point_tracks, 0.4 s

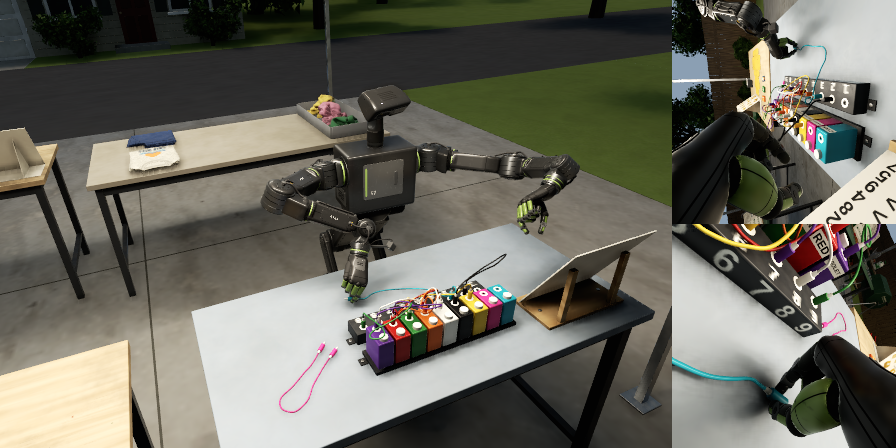R 54 236 1453, -29 84 46, 5 49 -87, 1, tips 15 34 124, 16 56 126, 7 45 62, -10 43 56, -22 41 51. L 590 18 1347, -3 96 -28, 100 1 -9, 13, tips 15 -27 124, 16 -66 125, 7 -44 74, -10 -40 66, -21 -39 59. Base. Camera 935, -4 -87 -49
0: (363.3, 266.6, 1.398)
1: (351.4, 294.3, 1.462)
2: (351.9, 298.5, 1.443)
3: (0.015, 0.034, 0.124)
4: (0.016, 0.056, 0.126)
5: (0.007, 0.045, 0.062)
6: (-0.010, 0.043, 0.056)
7: (-0.022, 0.041, 0.051)
10: (528.9, 191.3, 1.381)
11: (538.2, 229.0, 1.346)
12: (526.8, 229.0, 1.349)
13: (0.015, -0.027, 0.124)
14: (0.016, -0.066, 0.125)
15: (0.007, -0.044, 0.074)
16: (-0.010, -0.040, 0.066)
17: (-0.021, -0.039, 0.059)
base: (0.000, 0.000, 0.000)

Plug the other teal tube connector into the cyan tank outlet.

0: (361.1, 265.2, 1.403)
1: (349.9, 295.1, 1.458)
2: (352.2, 298.9, 1.441)
3: (0.017, 0.050, 0.119)
4: (0.019, 0.041, 0.120)
7: (-0.021, 0.041, 0.052)
10: (528.8, 191.2, 1.381)
11: (538.2, 229.0, 1.346)
12: (526.8, 229.0, 1.349)
13: (0.015, -0.028, 0.124)
14: (0.015, -0.067, 0.125)
17: (-0.021, -0.039, 0.060)
